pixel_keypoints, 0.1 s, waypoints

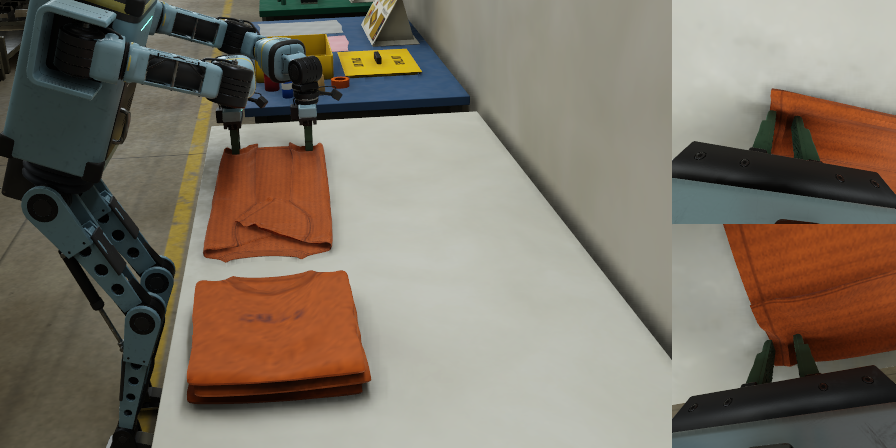R -275 -210 2333, 3 90 43, 5 43 -90, 27. L -75 -219 2336, 3 91 41, 6 40 -91, 23. Base. Camera 1584, -3 -91 -41

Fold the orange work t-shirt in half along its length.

R396325500400384497399391501 L470320500472385501472380498 B499499500
